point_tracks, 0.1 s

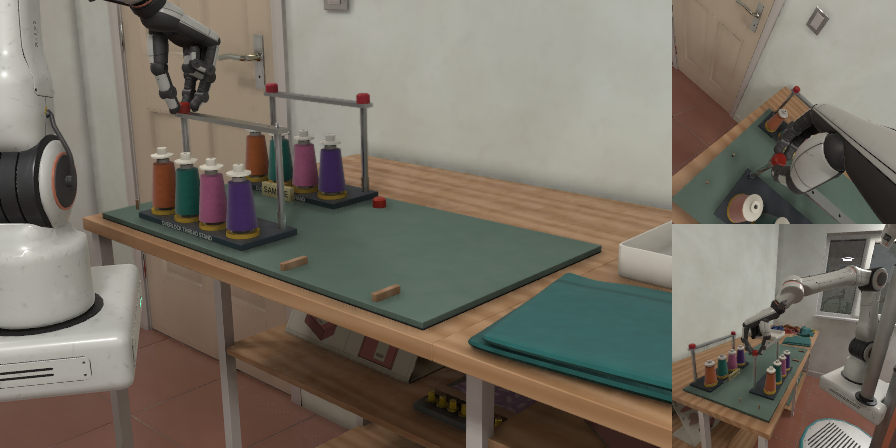R -289 -231 1702, 3 96 28, 61 -24 75, 18, tips 21 46 176, 34 86 178, 9 86 178, -14 61 79, -31 59 72. Base. Camera 466, -3 -96 -28
0: (176.6, 35.6, 1.668)
1: (173.8, 101.9, 1.687)
2: (188.9, 99.1, 1.716)
3: (0.021, 0.046, 0.176)
4: (0.034, 0.086, 0.178)
5: (0.009, 0.086, 0.178)
6: (-0.014, 0.061, 0.079)
7: (-0.031, 0.059, 0.072)
base: (0.000, 0.000, 0.000)

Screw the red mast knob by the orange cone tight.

0: (175.8, 35.5, 1.668)
1: (175.3, 101.1, 1.696)
2: (186.8, 99.7, 1.708)
3: (0.023, 0.054, 0.174)
4: (0.033, 0.082, 0.177)
5: (0.009, 0.082, 0.176)
6: (-0.014, 0.062, 0.079)
7: (-0.030, 0.059, 0.073)
